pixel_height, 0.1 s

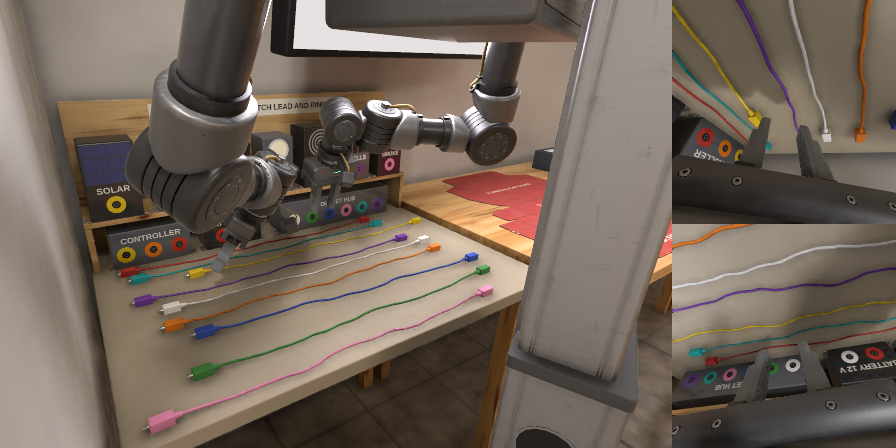R -24 310 875, -17 93 33, -84 4 -55, 34. L -220 378 725, -53 85 -1, 1 -1 -100, 33. Base. Camera 437, 1 38 93, 100 -2 0

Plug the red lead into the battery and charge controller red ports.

R322203128500500500500 L220259061500500500500 B530499471
